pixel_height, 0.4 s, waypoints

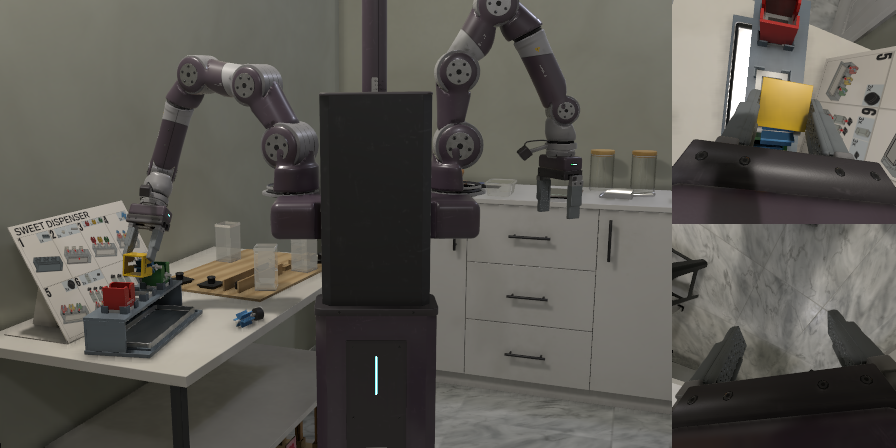R 500 293 1689, 0 100 0, -37 0 93, 94. L -477 407 1777, -17 83 -53, -97 -5 23, 51. Base. Camera 592, 0 19 98, 100 1 0

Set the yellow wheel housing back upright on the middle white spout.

R557209299 L135253190531505515489 B500500500
